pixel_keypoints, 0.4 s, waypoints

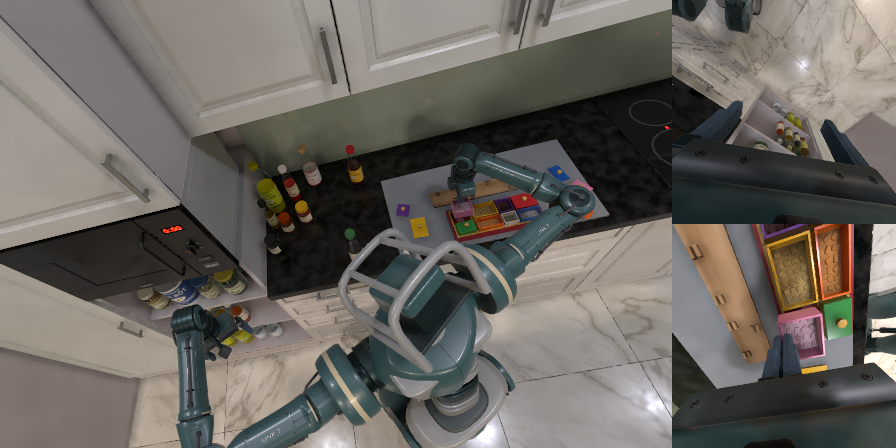R 424 -86 1189, 21 53 82, 9 83 -56, 2. L -294 332 974, 21 53 82, -81 57 -16, 110. Base. Camera 1118, -21 -53 -82

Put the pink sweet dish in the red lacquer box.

R625435508621466505622471510 L373658500 B500500500
